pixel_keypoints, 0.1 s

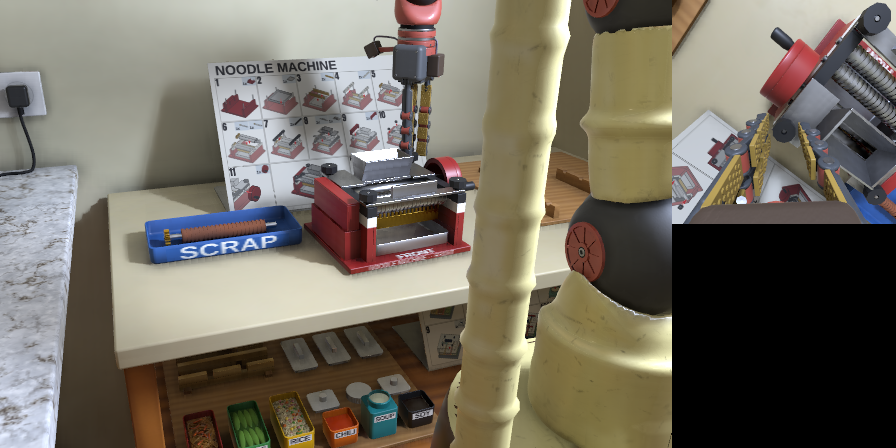R 135 -139 1106, 0 93 37, -44 33 -83, 34. Camera 432, 0 -92 -38

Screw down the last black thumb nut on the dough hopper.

R577283501571378503575389499
